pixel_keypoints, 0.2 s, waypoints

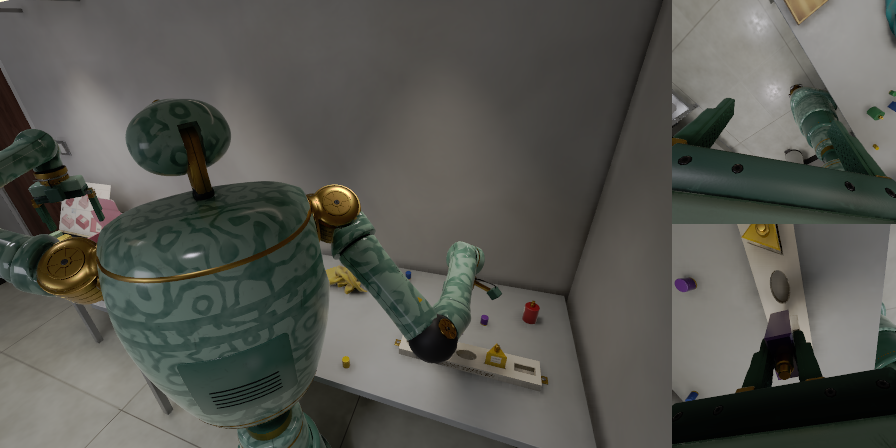R 343 267 977, 7 86 51, -39 49 -78, 24. L -720 -8 952, 9 87 48, 95 -22 23, 110. Base. Camera 899, -8 -87 -49

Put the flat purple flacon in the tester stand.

R623590499619634491618642509 L221434499267487499215502499 B475472500
